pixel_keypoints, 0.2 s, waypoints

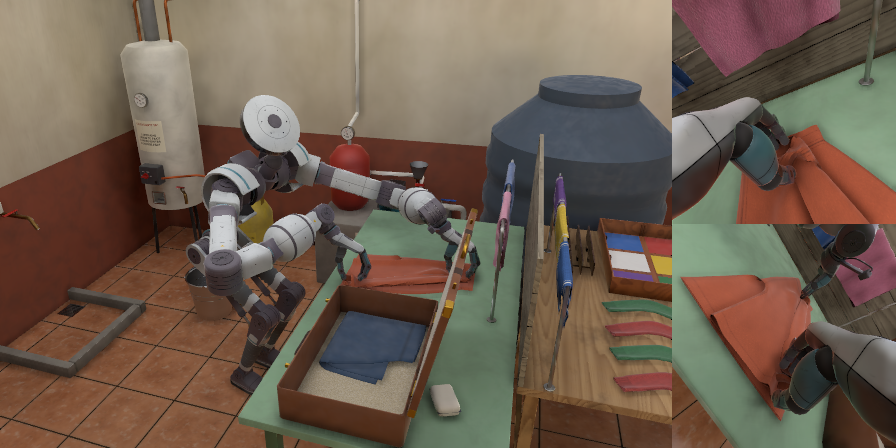R 60 192 2063, 1 99 14, 100 -1 -2, 40, tips 21 28 153, 30 88 154, 6 88 154. L 467 179 2073, 0 96 30, -98 -5 17, 40, tips 21 -28 153, 30 -88 155, 6 -89 155. Base. Camera 1114, -2 -90 -44

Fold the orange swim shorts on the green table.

R515528500509575500521575500t500507500i500490500m500490500 L624525500616569499628570501t500492500i500510500m500512500 B500500500
